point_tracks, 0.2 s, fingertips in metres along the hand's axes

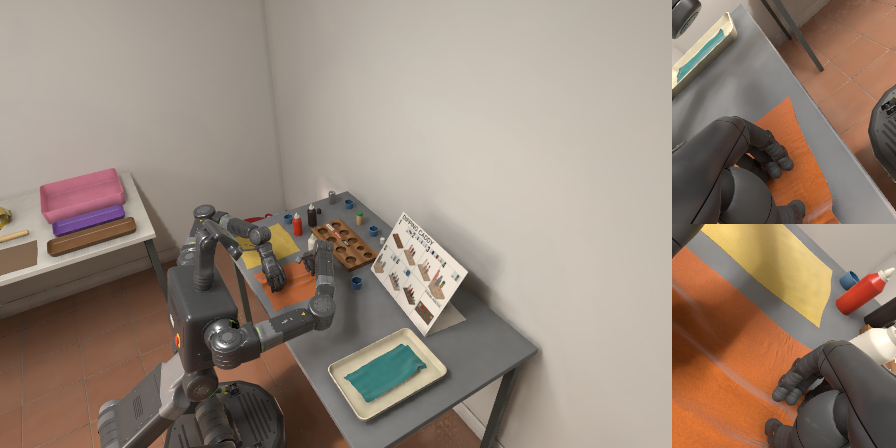R -110 208 1892, 3 81 59, -49 -50 71, 19, tips 15 30 123, 21 62 125, 4 67 125, -13 61 122, -28 63 109. L -270 263 1821, 3 82 57, -49 -49 73, 30, tips 15 -25 124, 21 -70 126, 4 -71 125, -13 -71 122, -28 -73 109. Base. Camera 1281, -2 -81 -58
0: (308.3, 249.4, 1.822)
1: (312.0, 273.1, 1.878)
2: (308.0, 267.9, 1.906)
3 thumb: (0.015, 0.030, 0.123)
4 index: (0.021, 0.062, 0.125)
5 middle: (0.004, 0.067, 0.125)
6 ring: (-0.013, 0.061, 0.122)
7 little: (-0.028, 0.063, 0.109)
10: (267.5, 263.6, 1.753)
11: (268.8, 281.9, 1.839)
12: (273.3, 288.9, 1.803)
13 thumb: (0.015, -0.025, 0.124)
14 index: (0.021, -0.070, 0.126)
15 middle: (0.004, -0.071, 0.125)
16 ring: (-0.013, -0.071, 0.122)
17 little: (-0.028, -0.073, 0.109)
base: (0.000, 0.000, 0.000)

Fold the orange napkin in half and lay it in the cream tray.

0: (308.5, 250.0, 1.824)
1: (312.8, 274.7, 1.875)
2: (307.6, 267.9, 1.912)
3 thumb: (0.015, 0.023, 0.124)
4 index: (0.021, 0.070, 0.125)
5 middle: (0.004, 0.070, 0.125)
6 ring: (-0.013, 0.071, 0.122)
7 little: (-0.028, 0.072, 0.109)
10: (267.6, 263.9, 1.755)
11: (268.4, 281.6, 1.845)
12: (273.7, 289.9, 1.802)
13 thumb: (0.015, -0.017, 0.125)
14 index: (0.021, -0.071, 0.125)
15 middle: (0.004, -0.072, 0.125)
